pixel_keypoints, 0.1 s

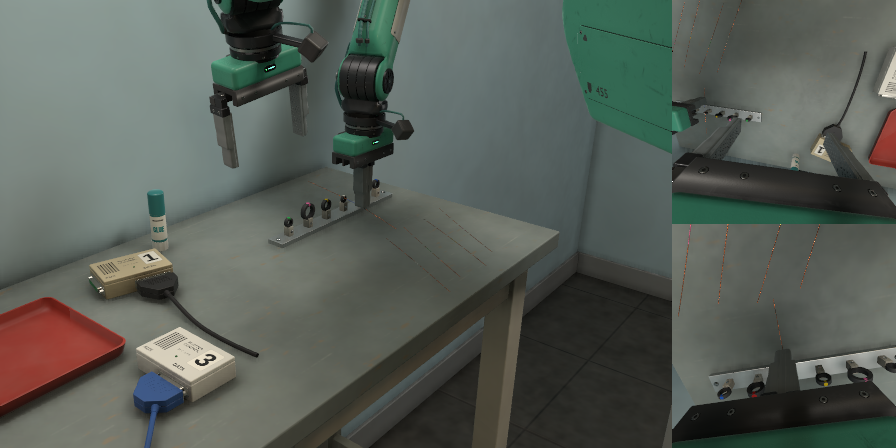R 45 -42 1265, -1 92 38, -63 29 -72, 0. L -92 -110 973, 5 84 53, -70 41 -58, 110. Camera 499, 1 -92 -39

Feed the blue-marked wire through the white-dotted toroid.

R521360506523458507516462507 L420245500
